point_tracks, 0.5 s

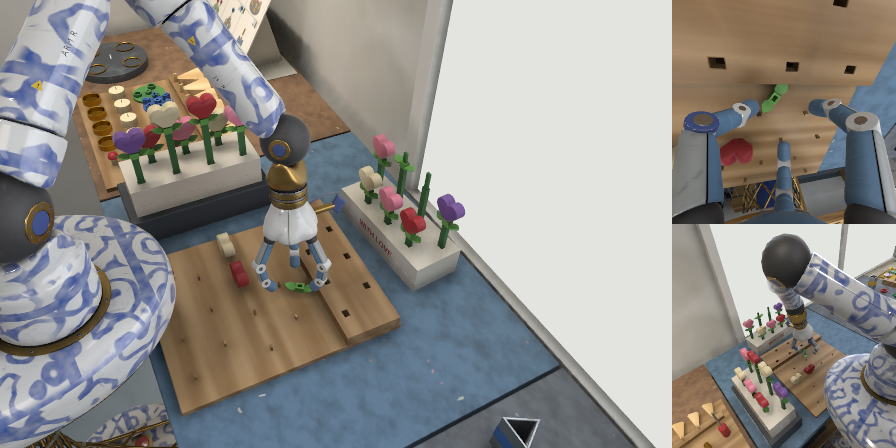R -72 88 932, 1 84 55, 2 55 -84, 65, tips 0 -40 147, 35 20 147, -35 20 147. Base. Camera 792, 4 -70 -71
0: (289.0, 215.2, 0.866)
1: (293.8, 259.6, 0.968)
2: (291.6, 290.7, 0.897)
3: (0.000, -0.040, 0.147)
4: (0.035, 0.020, 0.147)
5: (-0.035, 0.020, 0.147)
base: (0.000, 0.000, 0.000)

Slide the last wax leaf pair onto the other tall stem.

0: (295.6, 227.3, 0.856)
1: (300.4, 263.5, 0.961)
2: (293.7, 289.3, 0.920)
3: (0.000, -0.026, 0.147)
4: (0.023, 0.013, 0.147)
5: (-0.024, 0.014, 0.147)
